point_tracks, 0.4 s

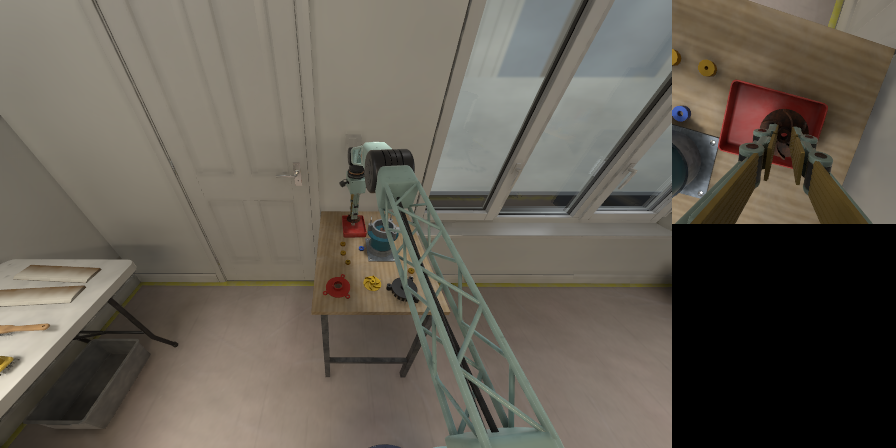R 102 -58 1281, 0 79 61, -15 -61 78, 20. Base. Camera 830, 0 -79 -61
0: (353.9, 194.6, 1.208)
1: (353.5, 214.9, 1.265)
2: (352.0, 210.9, 1.297)
base: (0.000, 0.000, 0.000)

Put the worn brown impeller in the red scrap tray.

0: (353.5, 201.3, 1.233)
1: (353.0, 220.4, 1.294)
2: (351.8, 217.1, 1.319)
